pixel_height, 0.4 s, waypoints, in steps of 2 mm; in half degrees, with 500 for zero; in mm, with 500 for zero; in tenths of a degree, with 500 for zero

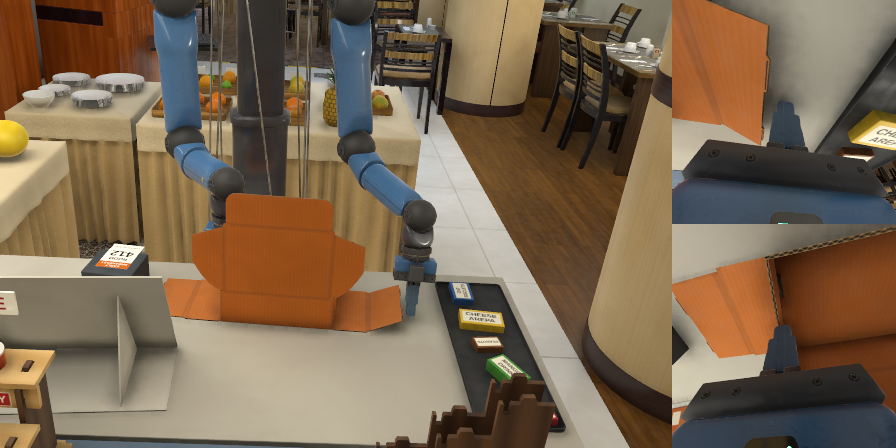R -204 787 1315, 0 100 -6, 100 0 -4, 0. L 229 840 1290, -1 96 -27, 100 0 -4, 0. Base. Camera 1643, 3 44 90, 100 -6 0

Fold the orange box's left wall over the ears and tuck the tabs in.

R226276424501500500501 L405307404500500500500 B500500500
